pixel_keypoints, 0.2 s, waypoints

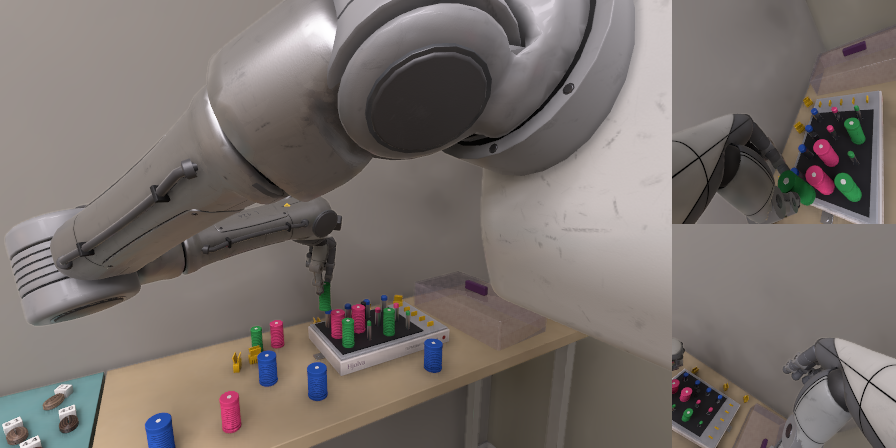R 245 -232 745, 3 98 21, -43 -18 88, 104, tips 9 -10 133, 25 112 135, 7 113 135, -11 113 131. L -26 130 798, 3 98 21, -32 21 -92, 10, tips 15 -31 134, 17 -68 135, 7 -48 72, -11 -44 63. Base. Camera 466, -2 -98 -21

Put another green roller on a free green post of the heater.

R623230500 L512502498512586504514581492t501490497i501510497m500500497r500500498 B500500500
